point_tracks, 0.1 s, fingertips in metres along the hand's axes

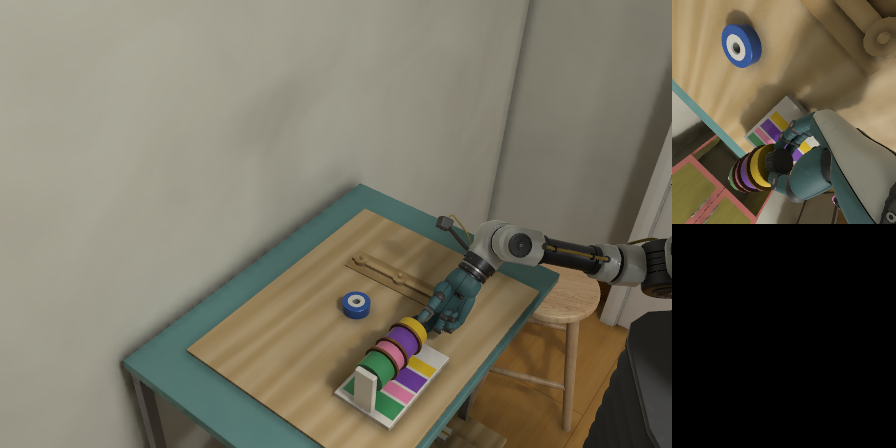R 152 185 1264, -62 48 -62, -21 67 72, 27, tips 15 25 124, 24 67 125, 6 67 125, -10 41 58, -21 40 53. Base. Camera 1021, 2 -78 -62
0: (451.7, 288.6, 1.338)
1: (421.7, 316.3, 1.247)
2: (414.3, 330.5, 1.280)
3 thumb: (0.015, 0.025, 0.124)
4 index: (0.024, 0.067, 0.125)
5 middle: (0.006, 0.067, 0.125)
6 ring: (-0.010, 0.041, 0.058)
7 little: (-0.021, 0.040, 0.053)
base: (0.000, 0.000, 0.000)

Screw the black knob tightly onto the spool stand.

0: (451.2, 289.0, 1.340)
1: (416.7, 317.2, 1.257)
2: (419.2, 330.9, 1.272)
3 thumb: (0.015, 0.036, 0.122)
4 index: (0.023, 0.063, 0.124)
5 middle: (0.006, 0.065, 0.124)
6 ring: (-0.010, 0.042, 0.057)
7 little: (-0.021, 0.040, 0.052)
